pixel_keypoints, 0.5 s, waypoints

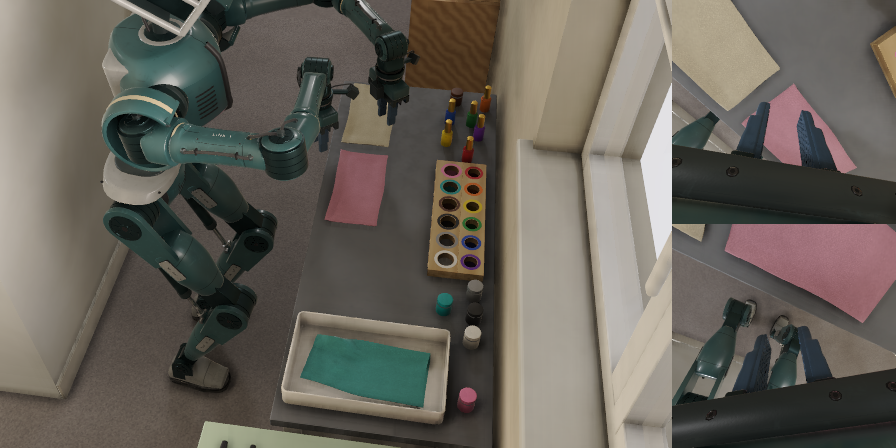R -41 -198 1881, 0 67 74, 50 64 -58, 30. L 126 -271 1948, 0 66 75, 51 65 -57, 30. Base. Camera 1399, 0 -67 -75

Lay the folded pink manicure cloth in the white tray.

R487364477478416475497426482 L526295504534356508516347501 B500500500
